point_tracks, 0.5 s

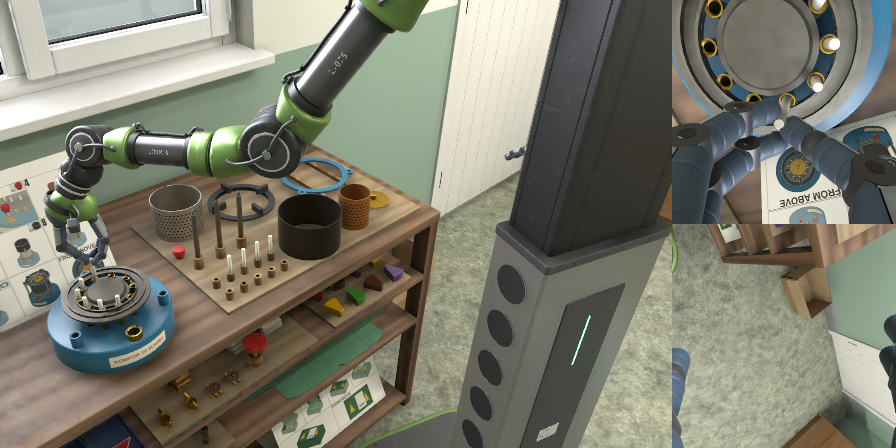R 428 -91 1359, -29 41 87, -39 -88 28, 126, tips 0 -75 146, 12 74 147, -12 74 147. L -480 64 1198, 7 84 54, -95 22 -22, 0, tips 0 6 145, 12 -10 147, -12 -4 145. Base. Camera 909, 3 -82 -57
0: (562.0, 154.1, 1.255)
1: (544.9, 210.4, 1.338)
2: (513.4, 153.5, 1.380)
3: (0.000, -0.075, 0.146)
4: (0.012, 0.074, 0.147)
5: (-0.012, 0.074, 0.147)
10: (69.5, 203.0, 1.133)
11: (82.6, 257.2, 1.196)
12: (93.3, 254.8, 1.200)
13: (0.000, 0.006, 0.145)
14: (0.012, -0.010, 0.147)
15: (-0.012, -0.004, 0.145)
base: (0.000, 0.000, 0.000)

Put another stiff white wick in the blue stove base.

0: (562.0, 154.1, 1.255)
1: (544.8, 210.4, 1.338)
2: (513.3, 153.5, 1.380)
10: (70.4, 209.1, 1.143)
11: (83.3, 262.5, 1.205)
12: (93.9, 260.2, 1.209)
13: (0.000, 0.000, 0.142)
14: (0.012, -0.001, 0.143)
15: (-0.012, -0.003, 0.144)
